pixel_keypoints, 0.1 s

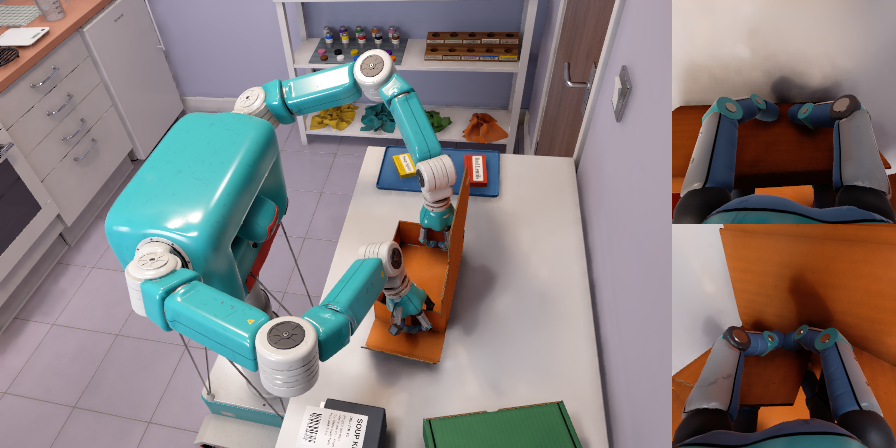R 186 217 1118, 47 69 54, -43 -36 83, 1, tips 0 -9 120, 7 0 118, 0 6 118, -7 0 119. L 248 43 1259, 16 71 69, 88 -42 22, 12, tips 0 14 117, 15 0 118, 0 -11 117, -11 0 116. Base. Camera 973, -11 -70 -71

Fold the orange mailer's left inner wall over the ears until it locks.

R561605512587659513582653508t500505497i493500496m500493496r507500496 L599472499604523498597528500t500487492i474500480m500523481r520500485 B500500500
